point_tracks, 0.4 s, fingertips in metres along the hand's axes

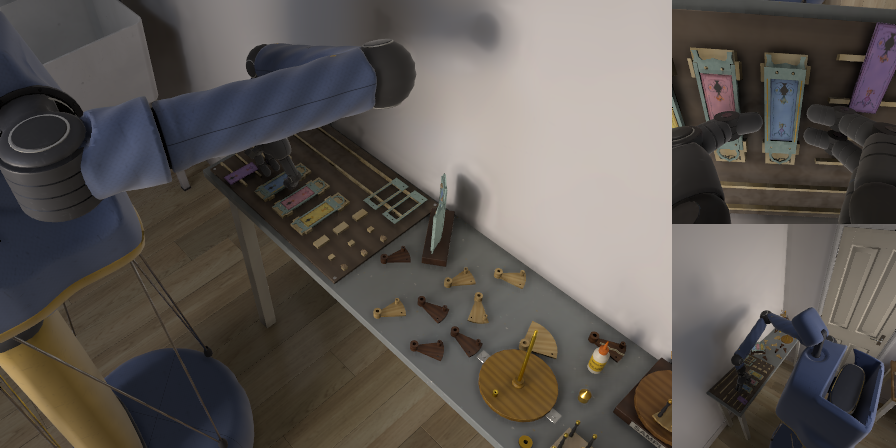R -152 -124 1721, 7 66 75, -65 -54 53, 49, tips 0 -37 160, 15 35 160, -15 35 160. Base. Camera 2033, -5 -66 -75
0: (272.7, 144.1, 1.631)
1: (286.7, 183.9, 1.702)
2: (271.2, 171.0, 1.739)
3 thumb: (0.000, -0.037, 0.160)
4 index: (0.015, 0.035, 0.160)
5 middle: (-0.015, 0.035, 0.160)
base: (0.000, 0.000, 0.000)

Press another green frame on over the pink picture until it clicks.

0: (282.5, 139.6, 1.613)
1: (295.8, 179.8, 1.685)
2: (280.7, 167.4, 1.720)
3 thumb: (0.000, -0.036, 0.159)
4 index: (0.015, 0.034, 0.160)
5 middle: (-0.015, 0.034, 0.160)
